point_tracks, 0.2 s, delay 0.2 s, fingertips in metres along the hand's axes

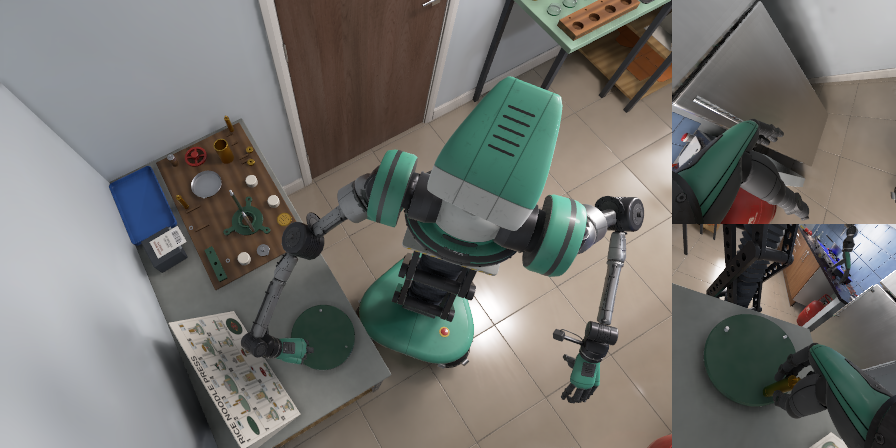R -124 406 1499, 3 38 92, 100 -1 -3, 14, tips 15 34 124, 24 61 125, 6 65 125, -10 40 66, -22 40 59. L 693 461 1385, 6 38 93, 18 -92 36, 96, tips 15 12 123, 21 -106 124, 4 -106 125, -13 -107 122, -28 -104 102. Base. Camera 1609, -5 -39 -92
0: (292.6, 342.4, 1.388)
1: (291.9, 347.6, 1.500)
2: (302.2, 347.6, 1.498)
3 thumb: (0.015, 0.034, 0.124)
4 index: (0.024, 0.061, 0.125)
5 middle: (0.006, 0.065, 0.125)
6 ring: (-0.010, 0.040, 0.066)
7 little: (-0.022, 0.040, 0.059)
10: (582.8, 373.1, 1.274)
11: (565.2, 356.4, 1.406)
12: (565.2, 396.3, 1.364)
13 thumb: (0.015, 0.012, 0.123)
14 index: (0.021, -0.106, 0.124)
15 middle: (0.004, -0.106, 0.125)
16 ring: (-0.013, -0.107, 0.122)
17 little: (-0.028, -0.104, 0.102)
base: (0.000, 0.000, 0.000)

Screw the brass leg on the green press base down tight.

0: (291.8, 342.6, 1.388)
1: (294.2, 345.5, 1.502)
2: (298.2, 350.1, 1.496)
3 thumb: (0.016, 0.044, 0.122)
4 index: (0.023, 0.055, 0.124)
5 middle: (0.006, 0.059, 0.123)
6 ring: (-0.010, 0.040, 0.060)
7 little: (-0.020, 0.040, 0.055)
10: (582.8, 373.1, 1.274)
11: (565.1, 356.4, 1.406)
12: (565.2, 396.3, 1.364)
